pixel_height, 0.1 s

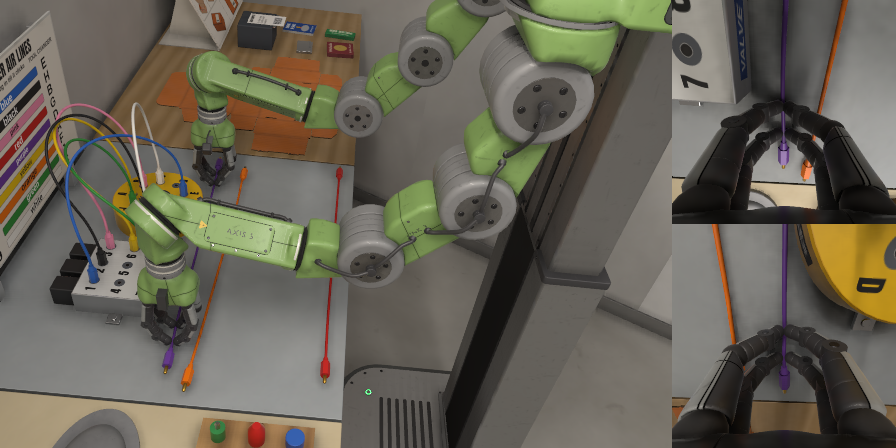R -203 822 1116, 0 100 0, -100 0 -3, 0, tips 18 -7 149, 18 8 148, -18 8 148, -18 -9 148. L -205 822 668, 0 100 0, 100 0 0, 0, tips 18 5 149, 18 -8 149, -18 -9 149, -18 9 149. Base. Camera 839, 6 64 76, 100 -9 0

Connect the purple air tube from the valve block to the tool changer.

R214175017500500500500t500522487i500471482m500471482r500530482 L174328017500500499501t500482490i500524486m500524486r500475486 B500500500
